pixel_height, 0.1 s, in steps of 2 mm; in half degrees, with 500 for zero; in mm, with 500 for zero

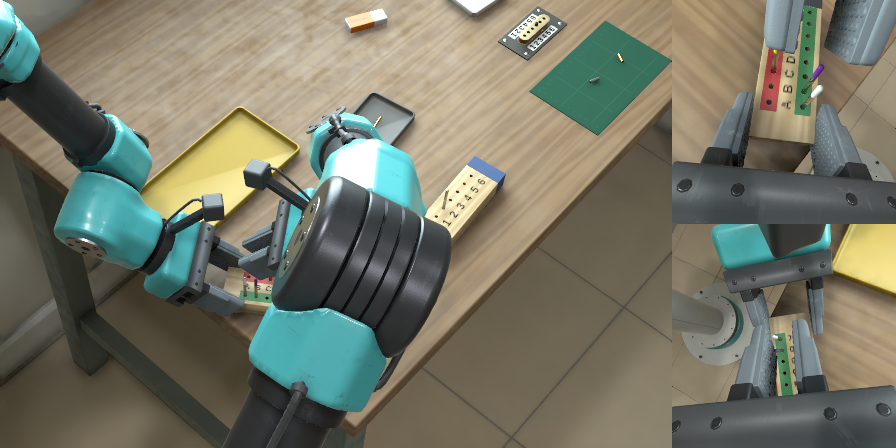R -37 1107 728, -70 71 8, 12 1 99, 17. L -70 1176 733, 82 57 -10, -12 1 -99, 50. Camera 2002, 4 82 58, 100 -5 0

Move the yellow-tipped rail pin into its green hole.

R264248446 L231283413500500500490
